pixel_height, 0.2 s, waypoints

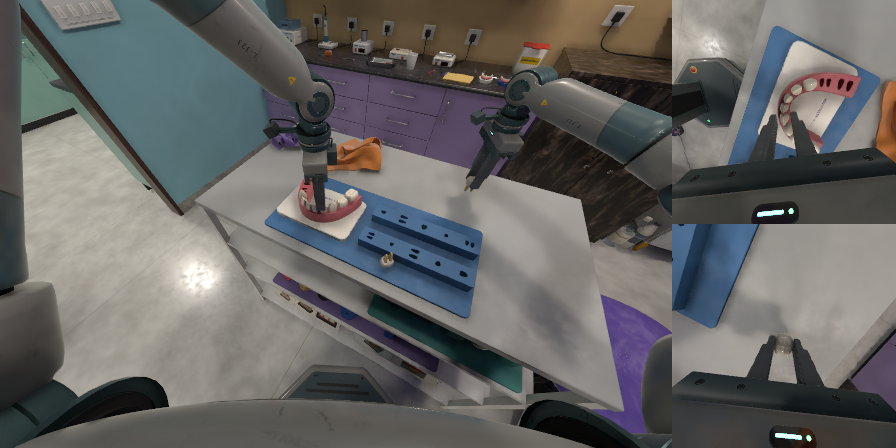R 420 448 540, 0 100 0, 11 0 99, 32. L -42 418 421, 2 100 1, -5 -1 100, 25. Base. Camera 511, 0 77 63, 100 0 0

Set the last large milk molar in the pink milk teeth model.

R453174084500527500490 L299195120500511500500
